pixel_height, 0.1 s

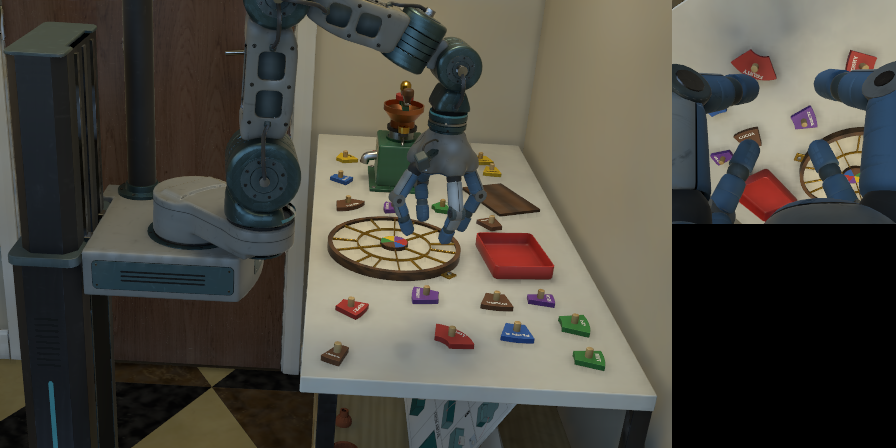R 194 575 1343, -1 100 0, -31 0 95, 67, tips 0 -40 157, 45 0 158, 0 45 158, -45 0 158. Base. Camera 783, 2 40 92, 100 -6 0

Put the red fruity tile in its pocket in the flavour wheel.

R443245171500492499478t500512500i487500500m500487500r513500500 B500500500
